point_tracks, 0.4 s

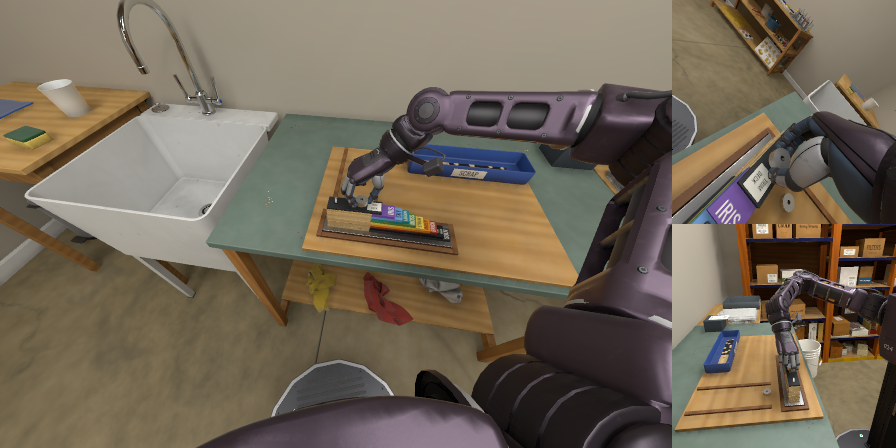R 56 -51 481, 1 62 79, -100 6 -4, 20, tips 12 24 104, 20 56 105, 5 56 105, -8 34 53, -18 33 48. Base. Camera 1305, 0 -62 -79
0: (367.1, 150.7, 0.387)
1: (370.3, 198.8, 0.482)
2: (352.0, 199.9, 0.480)
3: (0.012, 0.024, 0.104)
4: (0.020, 0.056, 0.105)
5: (0.005, 0.056, 0.105)
6: (-0.008, 0.034, 0.053)
7: (-0.018, 0.033, 0.048)
base: (0.000, 0.000, 0.000)

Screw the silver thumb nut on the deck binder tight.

0: (366.9, 150.6, 0.386)
1: (366.0, 201.9, 0.476)
2: (356.3, 197.3, 0.484)
3: (0.014, 0.036, 0.100)
4: (0.019, 0.050, 0.103)
5: (0.005, 0.048, 0.102)
6: (-0.008, 0.034, 0.051)
7: (-0.017, 0.033, 0.047)
